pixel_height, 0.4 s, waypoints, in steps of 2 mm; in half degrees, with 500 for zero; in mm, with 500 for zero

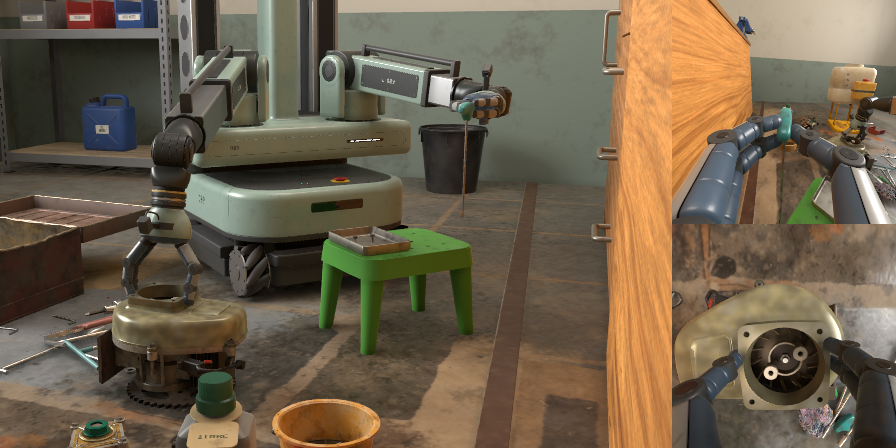R -301 413 1359, -9 98 -20, -96 -3 27, 87, tips 0 -53 146, 12 49 146, -12 54 146. L 269 117 1644, -38 0 -93, -93 0 38, 5, tips 0 13 145, 12 -10 145, -12 -8 146. Camera 585, 0 21 98, 100 0 0

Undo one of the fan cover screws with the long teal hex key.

R160292086500500500539t500478500i500531498m500525499 L471107234500500500495t500483492i500517491m500515492
